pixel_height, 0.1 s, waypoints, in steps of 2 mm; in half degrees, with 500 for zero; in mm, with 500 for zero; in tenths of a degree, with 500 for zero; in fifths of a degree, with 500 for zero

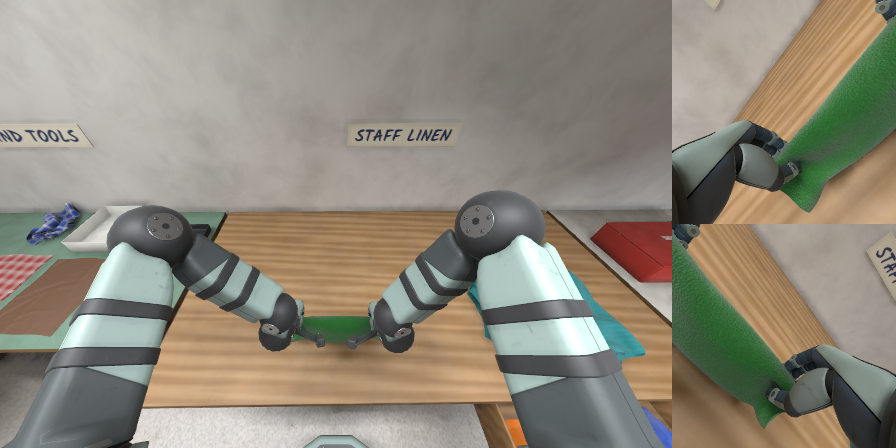R 107 642 285, 0 100 -1, 0 1 100, 12, tips 14 29 104, 19 54 106, 3 53 105, -11 49 103. L -102 641 290, 0 100 0, 0 0 -100, 7, tips 15 -31 103, 18 -51 105, 3 -51 105, -10 -49 102. Base. Head 0 42. Camera 1534, 0 67 74, 100 0 0

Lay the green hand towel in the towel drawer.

R373324446500500500489t502526488i498482493m501492496r500497499 L299322447500500500493t501475488i498517493m500508497r500504499 B370424501 E502501
